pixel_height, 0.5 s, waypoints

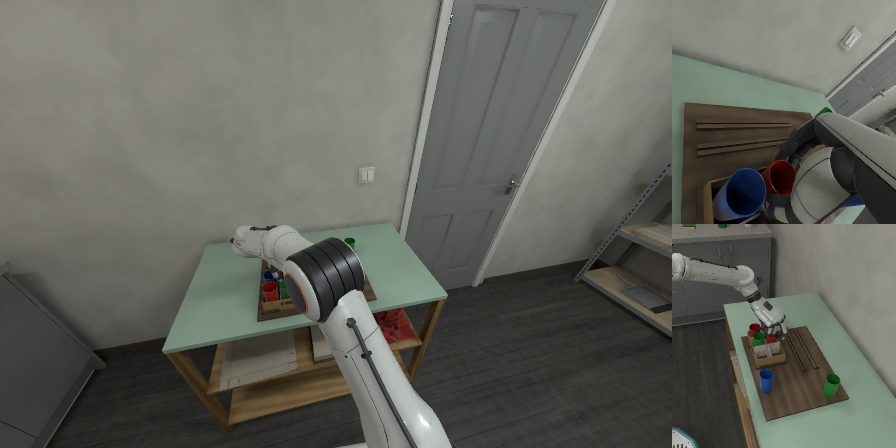R -202 661 666, 1 100 0, 54 -1 84, 46, tips 22 33 176, 34 100 178, 9 100 178, -15 61 80, -31 60 73. Camera 770, 0 54 84, 100 0 0

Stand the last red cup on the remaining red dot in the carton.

R285272109501500500513t500493500i500506500m500506500r500500505l500500504
